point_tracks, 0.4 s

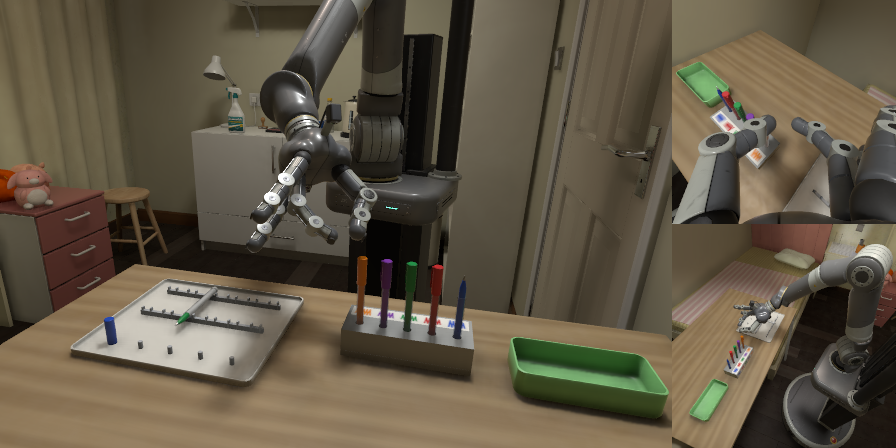R 7 6 630, 31 80 -52, -90 7 -44, 20, tips 0 -23 176, 30 122 159, 0 20 178, -30 119 162. Camera 406, 2 -95 -32
0: (315.6, 164.9, 0.692)
1: (352.7, 225.9, 0.639)
2: (327.5, 228.0, 0.621)
3: (0.000, -0.023, 0.176)
4: (0.030, 0.122, 0.159)
5: (0.000, 0.020, 0.178)
6: (-0.030, 0.119, 0.162)

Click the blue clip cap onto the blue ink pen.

0: (273.7, 177.0, 0.708)
1: (288.8, 240.2, 0.642)
2: (260.8, 240.0, 0.635)
4: (0.030, 0.126, 0.155)
6: (-0.030, 0.125, 0.156)
